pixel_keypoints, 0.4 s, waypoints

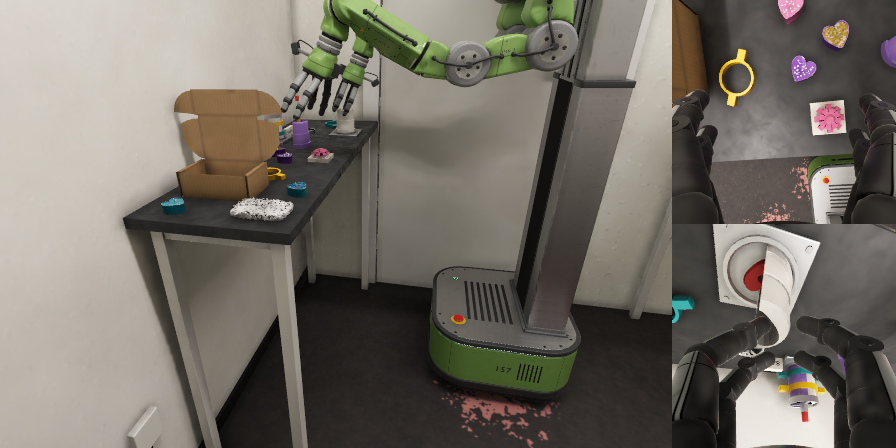R 14 -393 1338, -38 85 37, 5 41 -91, 21, tips 18 -18 147, 18 19 146, -18 17 146, -18 -17 146. L -80 -293 1002, -39 81 44, 37 -30 88, 126, tips 18 74 147, 18 -74 147, -18 -74 147, -18 74 147. Base. Camera 1115, -3 -90 -43

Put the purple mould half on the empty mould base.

R513239464499292470501296463t500500500i500501500m500502501r500499500 L485259500 B500500500
